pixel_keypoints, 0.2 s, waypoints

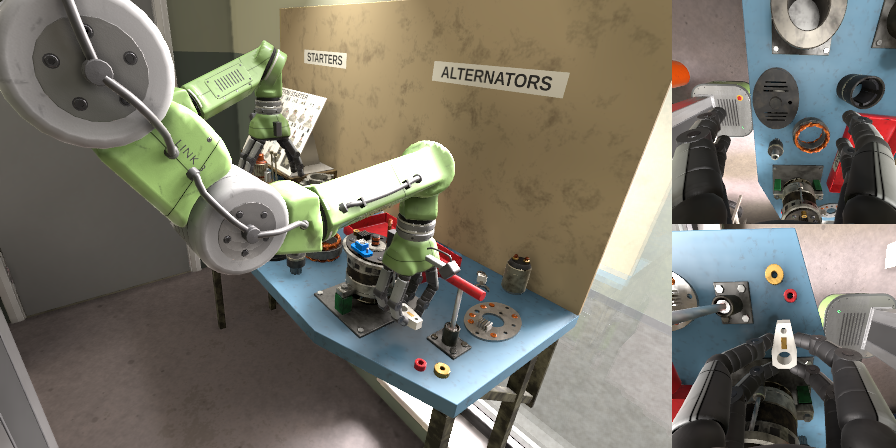R 120 150 676, -4 91 42, -81 22 -54, 17, tips 18 -16 146, 18 17 146, -18 14 145, -18 -13 145. L -160 -123 949, -4 90 43, 82 -22 53, 126, tips 18 74 147, 18 -73 147, -18 -74 147, -18 74 147. Base. Camera 500, 4 -90 -43

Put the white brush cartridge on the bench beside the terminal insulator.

R572569523569650516560657528t500520491i501471485m501477489r501523489 L433351500i500501500m500500500r500500500 B500500500
